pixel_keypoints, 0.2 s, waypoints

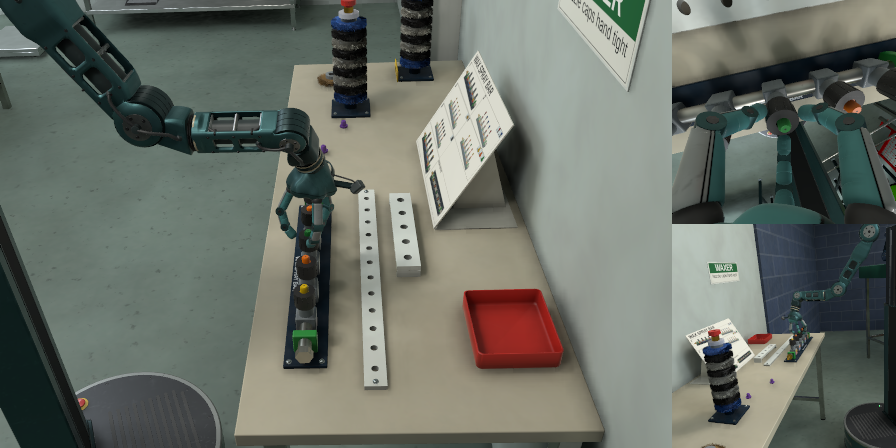R -59 21 1328, -10 90 43, -64 27 -72, 42, tips 0 -32 152, 24 14 152, -25 14 152. Base. Camera 895, -3 -81 -58

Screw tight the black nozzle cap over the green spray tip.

R469429502474503505466523492t500500500i503501500m499501500 B500500500
